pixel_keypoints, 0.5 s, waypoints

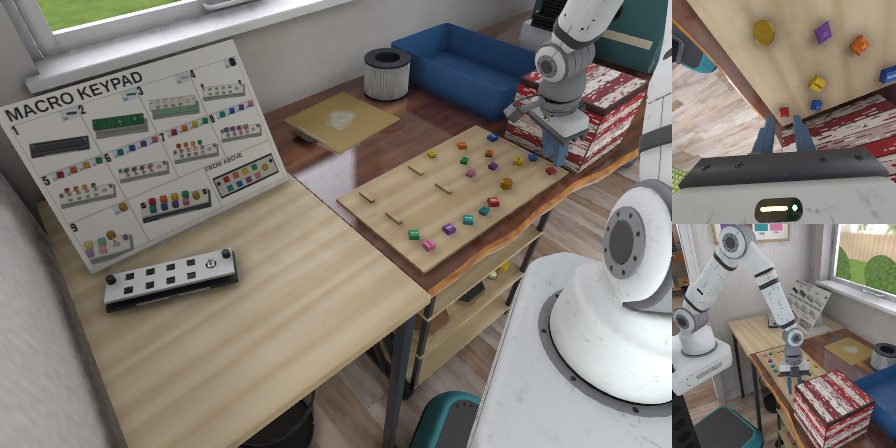R 447 -141 866, 29 63 72, -26 -67 69, 26. Base. Camera 577, -4 -72 -70

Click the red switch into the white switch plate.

R720330511722411510708392510 B500500500
